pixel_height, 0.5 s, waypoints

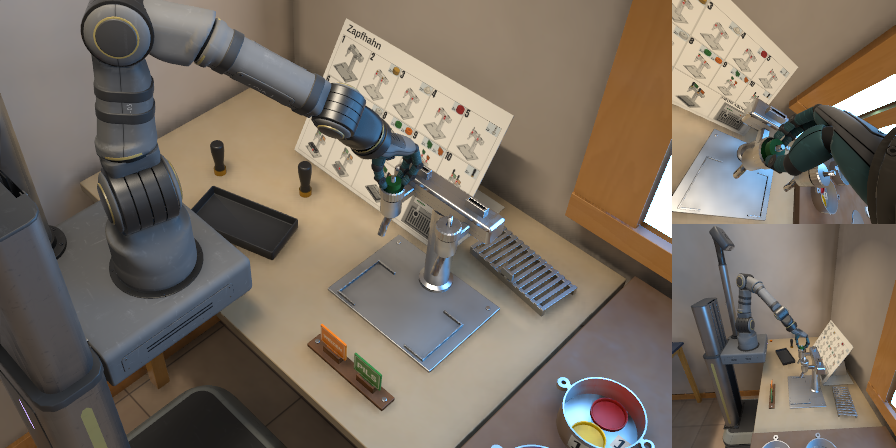R 102 926 959, 1 100 0, 90 -1 43, 22, tips 13 20 105, 20 55 106, 6 55 105. Base. Camera 1198, 1 73 68, 100 -1 0

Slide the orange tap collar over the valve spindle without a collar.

R393178272500500500511t500496500i500507500m500506500 B500500500
